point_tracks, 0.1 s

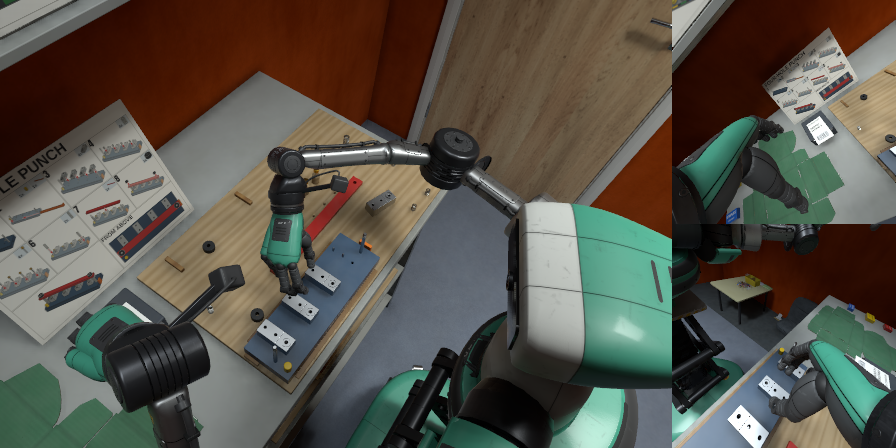R -59 98 912, 24 63 73, -31 77 -56, 42, tips 15 18 124, 23 75 126, 6 75 126, -10 40 66, -21 39 59. L -238 160 585, -8 55 83, 83 50 -25, 96, tips 15 12 123, 21 -106 124, 4 -106 125, -13 -107 122, -28 -104 102. Base. Camera 1813, 8 -55 -83
0: (284.0, 235.6, 0.824)
1: (309.6, 261.3, 0.929)
2: (298.4, 288.2, 0.894)
3: (0.015, 0.018, 0.124)
4: (0.023, 0.075, 0.126)
5: (0.006, 0.075, 0.126)
6: (-0.010, 0.040, 0.066)
7: (-0.021, 0.039, 0.059)
10: (109.8, 315.6, 0.486)
11: (175.1, 382.3, 0.571)
12: (106.2, 327.9, 0.600)
13: (0.015, 0.012, 0.123)
14: (0.021, -0.106, 0.124)
15: (0.004, -0.106, 0.125)
16: (-0.013, -0.107, 0.122)
17: (-0.028, -0.104, 0.102)
base: (0.000, 0.000, 0.000)

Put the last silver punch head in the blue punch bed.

0: (304.3, 214.2, 0.855)
1: (325.0, 237.3, 0.965)
2: (320.9, 264.0, 0.930)
6: (-0.010, 0.040, 0.065)
10: (109.6, 315.9, 0.485)
11: (175.1, 382.6, 0.570)
12: (106.0, 328.0, 0.599)
